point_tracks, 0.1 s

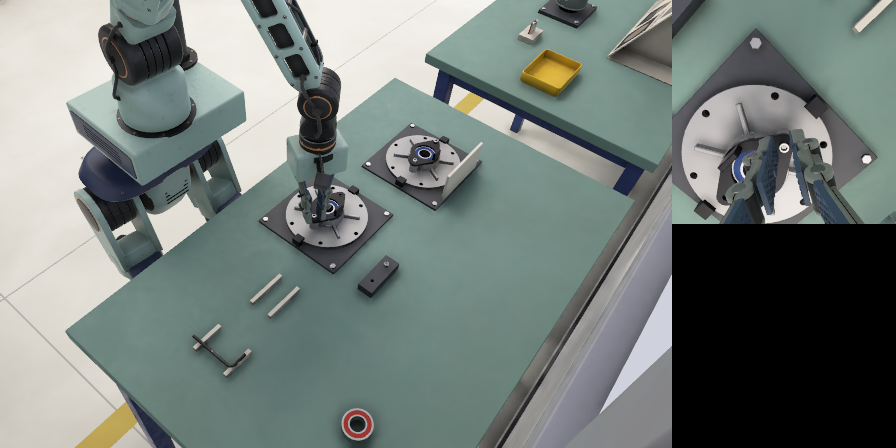R -42 -25 1120, -6 64 77, -93 25 -28, 16. Camera 1769, 5 -64 -77
0: (315.4, 166.3, 1.028)
1: (322.0, 207.9, 1.125)
2: (305.0, 212.4, 1.115)

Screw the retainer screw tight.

0: (315.6, 166.0, 1.028)
1: (318.3, 207.9, 1.124)
2: (309.2, 211.9, 1.116)
